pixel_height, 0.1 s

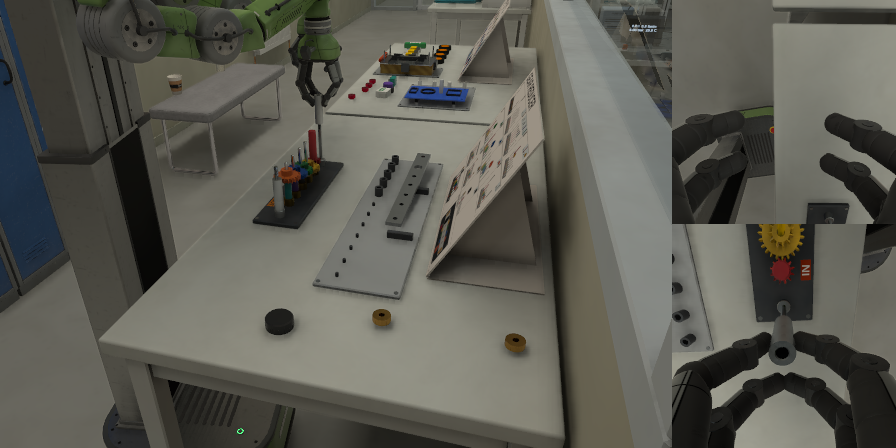R -45 372 1264, 0 100 0, -95 0 31, 12, tips 18 -15 146, 18 14 146, -18 6 143, -18 -6 144. L -67 374 1574, 0 100 0, 95 0 -30, 59, tips 18 38 138, 18 -37 138, -18 -38 138, -18 38 138. Base. Camera 544, -1 49 87, 100 3 0

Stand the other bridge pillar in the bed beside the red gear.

R320105154500500500488t500512495i500483493m500491496r500509496 L315067170500500500501t500501500i500500500m500500500r500500500 B500500500
